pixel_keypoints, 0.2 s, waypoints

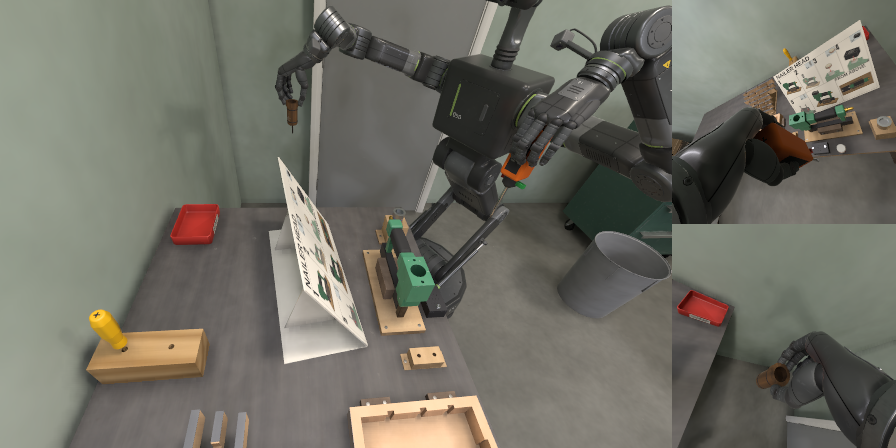R -131 -370 896, -8 73 68, -97 -20 10, 30, tips 15 22 125, 21 69 126, 4 66 125, -13 62 121, -28 64 109. L 365 -135 574, -8 74 67, 88 -27 40, 36, tips 16 -21 124, 20 -71 125, 5 -71 125, -12 -65 122, -28 -68 109. Base. Camera 675, 8 -73 -67

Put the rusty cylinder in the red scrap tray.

R455248499461316500450313498t500509498i500495499m501498499r500500500l500500500 L726296497696390493682396503t503459484i500526491m500515494r500500500l500500500 B499473517
